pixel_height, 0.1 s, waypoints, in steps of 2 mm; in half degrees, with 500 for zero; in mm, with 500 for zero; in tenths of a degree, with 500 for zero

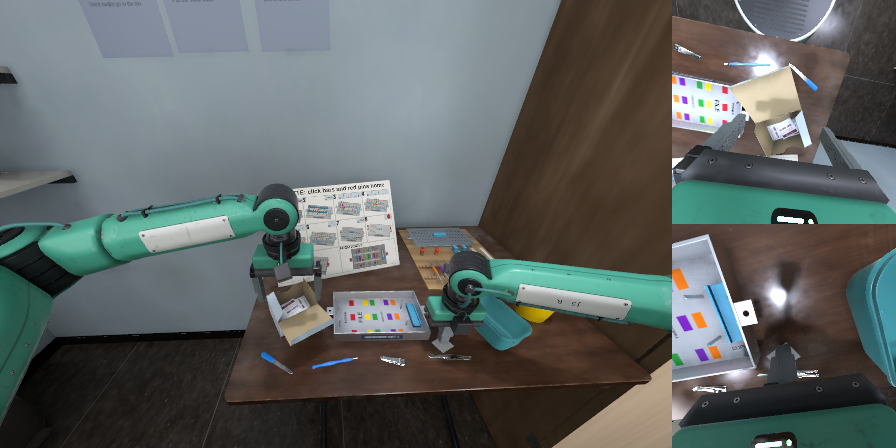R 263 516 334, 0 100 1, 100 0 0, 0. L -101 379 345, 0 100 0, -100 0 -4, 110. Base. Camera 1299, 0 50 86, 100 0 0

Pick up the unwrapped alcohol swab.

R446330391500500500500 L289293460 B500500500
